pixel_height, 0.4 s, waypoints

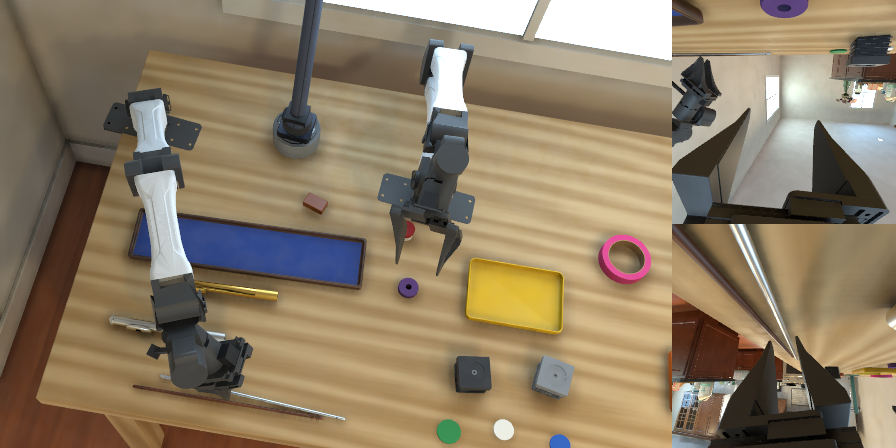R -93 1440 387, 58 77 -27, 22 17 96, 27. L 251 1350 601, -30 26 -92, 92 -19 -35, 75. Camera 1466, 7 89 45, 100 -7 0

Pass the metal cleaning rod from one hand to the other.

R226387015500500500492
